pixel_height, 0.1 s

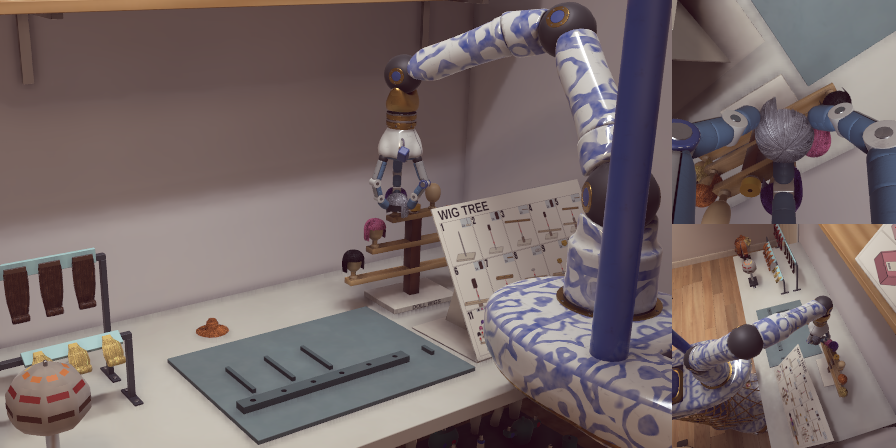R 130 486 1694, -1 100 1, -86 -1 51, 41, tips 0 -29 146, 25 15 147, -25 14 147. Base. Camera 747, 0 30 95, 100 -1 0

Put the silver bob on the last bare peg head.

R408186284500464499485t500505499i494497498m506497498 B500500500
